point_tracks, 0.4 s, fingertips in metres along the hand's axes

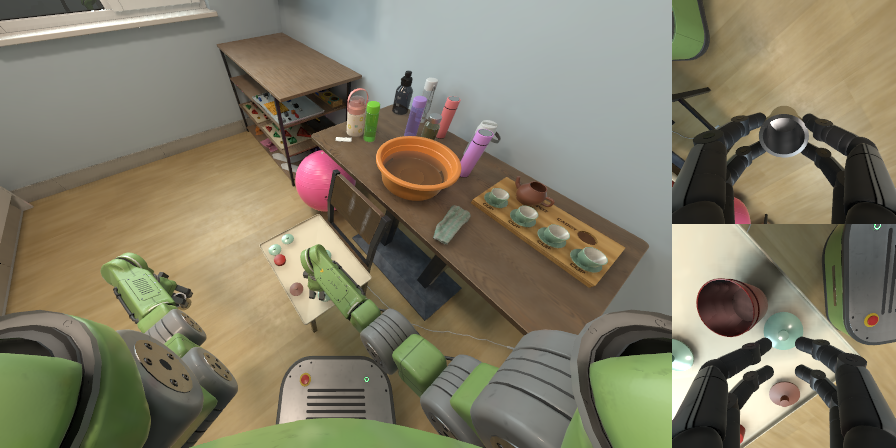R -63 258 888, 0 60 80, -17 79 -59, 25, tips 18 -21 147, 18 21 147, -18 21 147, -18 -21 147. L -573 276 812, 0 60 80, -100 -4 3, 39, tips 19 27 146, 18 -28 146, -18 -28 146, -18 27 146. Base. Head 0 53. Camera 1381, 0 -60 -80
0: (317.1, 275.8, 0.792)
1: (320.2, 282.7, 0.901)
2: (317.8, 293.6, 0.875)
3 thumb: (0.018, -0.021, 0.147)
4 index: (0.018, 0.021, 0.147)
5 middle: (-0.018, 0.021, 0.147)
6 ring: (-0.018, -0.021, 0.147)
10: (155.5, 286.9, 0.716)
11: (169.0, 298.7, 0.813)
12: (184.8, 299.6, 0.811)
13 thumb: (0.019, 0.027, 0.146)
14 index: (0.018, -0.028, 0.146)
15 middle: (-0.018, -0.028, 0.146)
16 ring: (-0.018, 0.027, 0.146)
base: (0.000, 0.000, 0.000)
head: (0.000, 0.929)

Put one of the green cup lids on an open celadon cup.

0: (317.5, 275.3, 0.792)
1: (320.6, 282.3, 0.902)
2: (318.2, 293.2, 0.876)
3 thumb: (0.018, -0.020, 0.146)
4 index: (0.018, 0.020, 0.147)
10: (155.4, 287.0, 0.716)
11: (170.9, 298.8, 0.813)
12: (182.8, 299.5, 0.811)
13 thumb: (0.019, 0.019, 0.144)
14 index: (0.019, -0.015, 0.143)
15 middle: (-0.018, -0.016, 0.143)
16 ring: (-0.017, 0.015, 0.142)
